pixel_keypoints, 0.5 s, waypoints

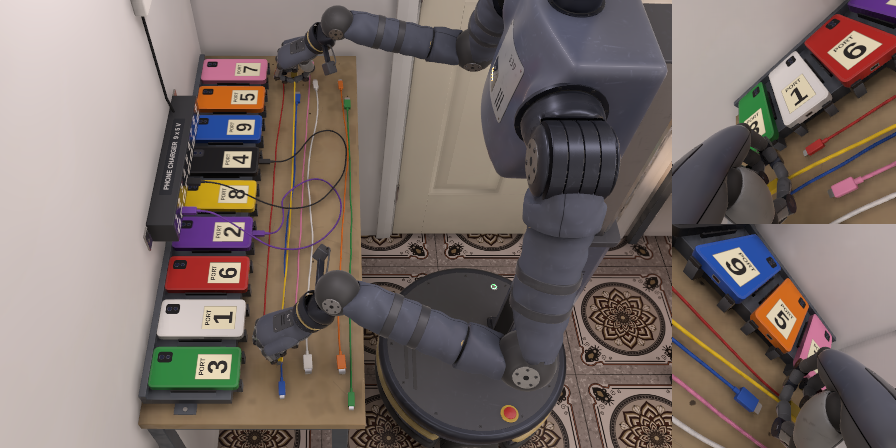R -102 -350 1606, -1 38 92, -100 2 -1, 0, tips 18 41 107, 20 54 108, 7 45 62, -10 43 56, -22 42 50. L -104 228 1200, 0 63 78, 100 -6 5, 0, tips 18 -40 107, 19 -53 108, 6 -45 63, -10 -43 56, -22 -42 51. Base. Camera 1144, 0 -58 -82

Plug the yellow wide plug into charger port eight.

R504243487507287489499287489t502514491i502486491m500500501r500500500l501499501 L503637485508691484497692484t503483488i504515489m500501500r500500500l501501500 B500500500
